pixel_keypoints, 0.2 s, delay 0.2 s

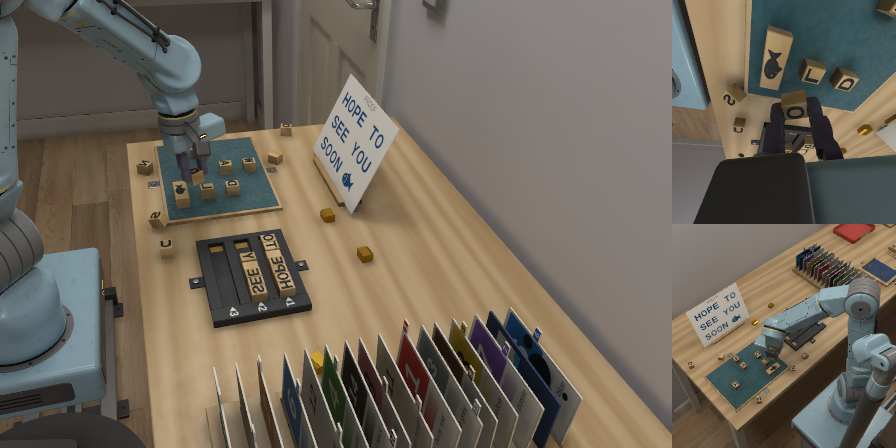R -259 -89 1080, 3 83 56, 70 -42 58, 23. Camera 632, 5 -81 -58

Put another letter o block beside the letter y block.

R374370424371473433392465425
